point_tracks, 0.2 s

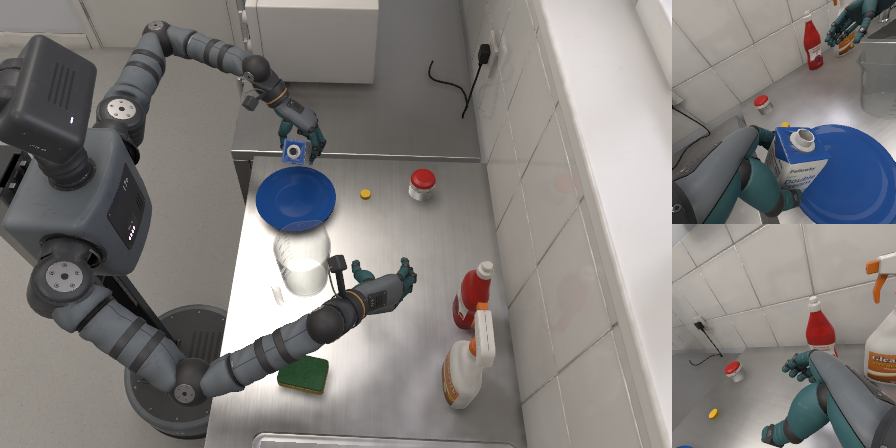R 89 82 1035, 1 -37 93, 100 0 -1, 81, tips 15 -1 124, 21 95 126, 4 95 126, -12 95 122, -27 96 106. L -87 -174 1257, -4 73 68, -98 -18 13, 48, tips 16 -14 125, 24 -77 125, 6 -78 125, -10 -43 56, -22 -42 51. Camera 1059, -1 -54 -84
0: (384.1, 293.7, 0.924)
1: (354.4, 263.6, 1.035)
2: (404.6, 263.9, 1.034)
3: (0.015, -0.001, 0.124)
4: (0.021, 0.095, 0.126)
5: (0.004, 0.095, 0.126)
6: (-0.012, 0.095, 0.122)
7: (-0.027, 0.096, 0.106)
10: (299.1, 108.4, 1.175)
11: (285.8, 149.5, 1.261)
12: (312.9, 154.0, 1.253)
13: (0.016, -0.014, 0.125)
14: (0.024, -0.077, 0.125)
15: (0.006, -0.078, 0.125)
16: (-0.010, -0.043, 0.056)
17: (-0.022, -0.042, 0.051)

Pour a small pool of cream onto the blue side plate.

0: (384.0, 293.9, 0.924)
1: (354.4, 263.8, 1.035)
2: (404.5, 264.1, 1.034)
10: (298.0, 112.2, 1.171)
11: (288.6, 151.3, 1.263)
12: (309.8, 154.8, 1.257)
13: (0.019, -0.054, 0.112)
14: (0.022, -0.056, 0.120)
15: (0.005, -0.058, 0.119)
16: (-0.011, -0.043, 0.056)
